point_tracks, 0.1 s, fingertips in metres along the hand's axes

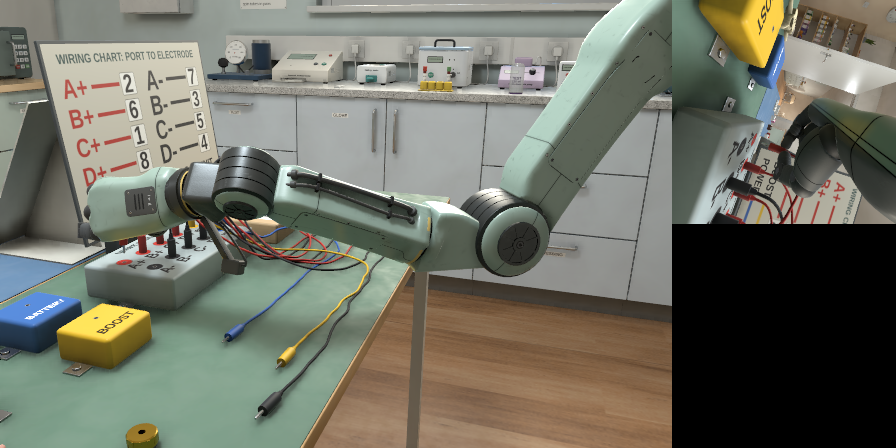R -311 2 839, -42 8 90, -90 9 -43, 0, tips 21 43 128, 25 66 131, 8 54 76, -14 51 67. Base. Camera 1084, 1 -95 -30
0: (127.6, 216.6, 0.730)
1: (126.3, 223.6, 0.843)
2: (111.6, 224.9, 0.834)
3 thumb: (0.021, 0.043, 0.128)
4 index: (0.025, 0.066, 0.131)
5 middle: (0.008, 0.054, 0.076)
6 ring: (-0.014, 0.051, 0.067)
base: (0.000, 0.000, 0.000)

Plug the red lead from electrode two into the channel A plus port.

0: (129.1, 220.6, 0.733)
1: (127.0, 227.2, 0.845)
2: (112.3, 228.5, 0.836)
3 thumb: (0.023, 0.050, 0.125)
4 index: (0.026, 0.059, 0.127)
5 middle: (0.008, 0.053, 0.077)
6 ring: (-0.013, 0.051, 0.067)
